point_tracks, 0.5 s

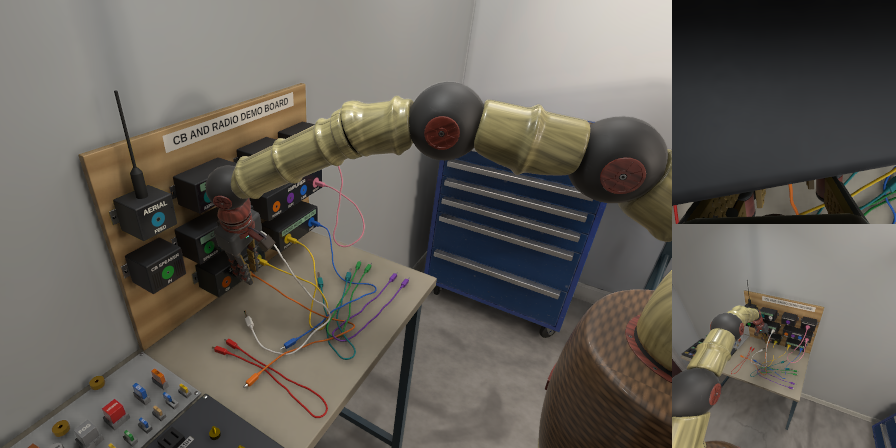R -206 108 1036, -2 64 77, 54 -64 54, 23. Camera 743, 1 -86 -52
0: (240.1, 237.8, 0.943)
1: (241.7, 275.3, 1.024)
2: (253.7, 262.5, 1.047)

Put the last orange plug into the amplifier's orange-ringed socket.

0: (241.2, 236.0, 0.931)
1: (242.9, 274.1, 1.012)
2: (254.9, 261.1, 1.035)
